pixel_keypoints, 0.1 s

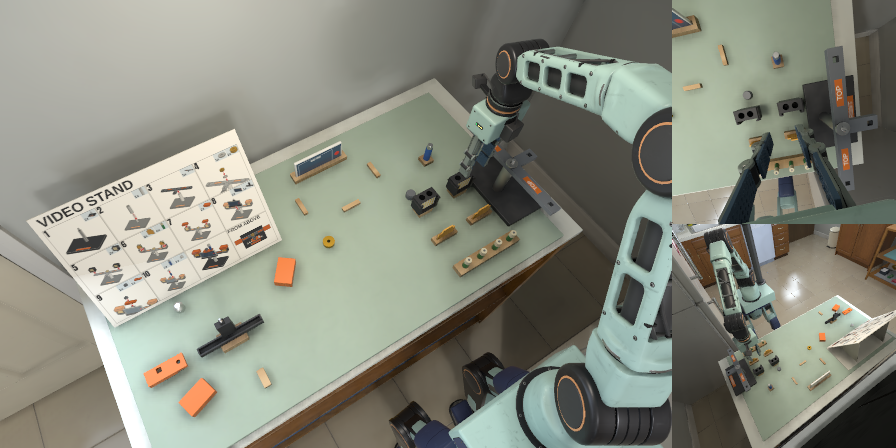R 310 -137 978, 0 47 88, 82 -50 27, 41. Base. Camera 987, 0 -47 -88

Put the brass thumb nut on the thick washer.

R625370498600433496622412499 B500500500
